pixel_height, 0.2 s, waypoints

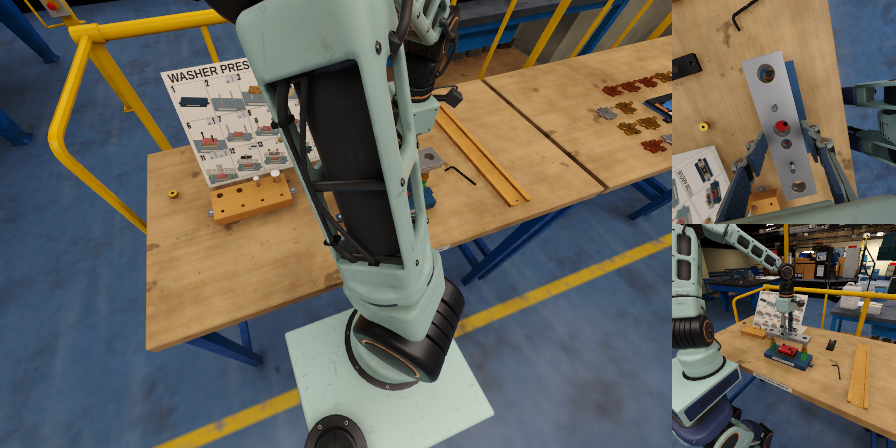R 138 466 457, 1 100 0, 35 0 -94, 55. Base. Camera 625, 0 85 53, 100 0 0

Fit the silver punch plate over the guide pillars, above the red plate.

R394164158499501500491 B500500500
